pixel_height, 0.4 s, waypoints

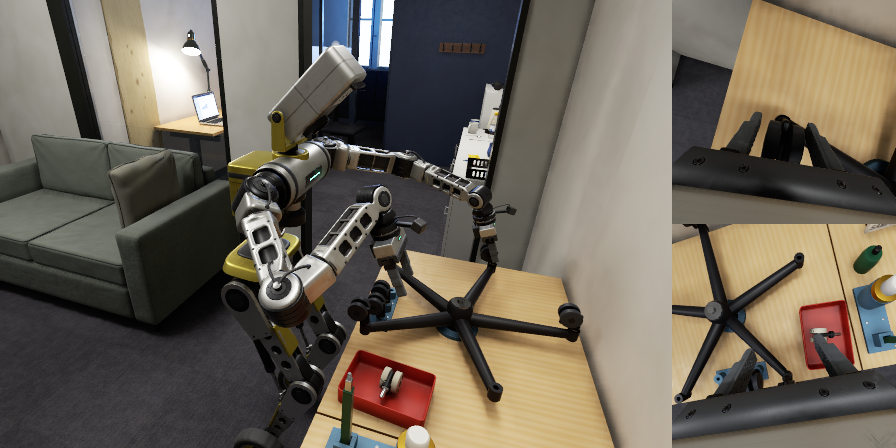R 174 513 768, 39 91 -14, -33 0 -94, 80. L 547 648 1141, 38 92 -11, -27 0 -96, 60. Base. Camera 767, 1 44 90, 100 -3 0

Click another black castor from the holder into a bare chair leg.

R394272219501499504476 L489235181500500502530 B500500500
